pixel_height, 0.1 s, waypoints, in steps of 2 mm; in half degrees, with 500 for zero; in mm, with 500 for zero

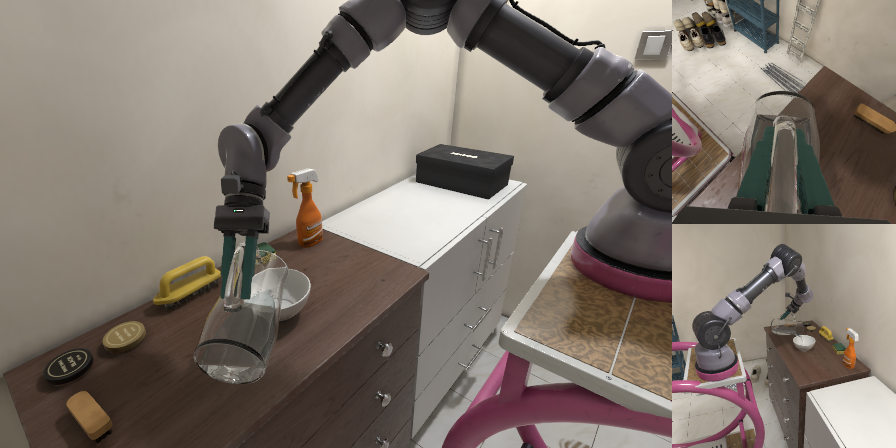R -173 358 484, -6 76 -65, -99 0 10, 21. Camera 1367, -2 45 89, 100 4 0

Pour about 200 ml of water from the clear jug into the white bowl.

R235287507499500501479
